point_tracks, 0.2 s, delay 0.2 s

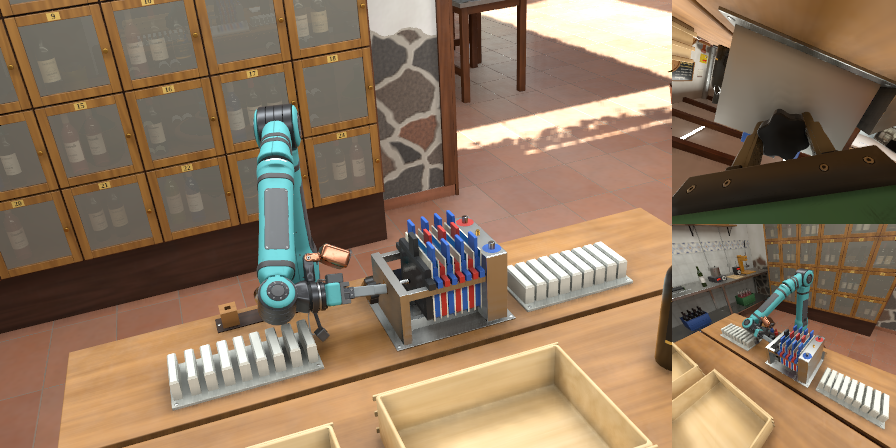R 93 145 1498, 98 -9 18, -17 14 98, 50. Base. Camera 1829, -12 -88 -46
0: (323.5, 294.8, 1.476)
1: (380.6, 288.2, 1.464)
2: (373.4, 289.6, 1.532)
base: (0.000, 0.000, 0.000)

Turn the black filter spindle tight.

0: (325.1, 297.2, 1.464)
1: (381.4, 299.2, 1.480)
2: (372.3, 278.4, 1.519)
